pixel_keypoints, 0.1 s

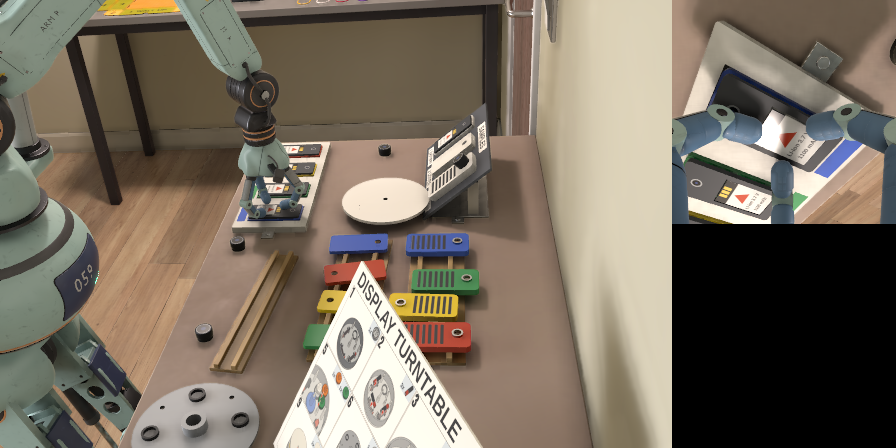R -126 -29 1544, 9 84 53, -99 1 15, 37, tips 0 -26 132, 24 12 133, -24 12 134. Base. Camera 803, -10 -84 -53

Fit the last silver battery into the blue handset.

R425392499447475499420475499t500502501i497499499m503499499
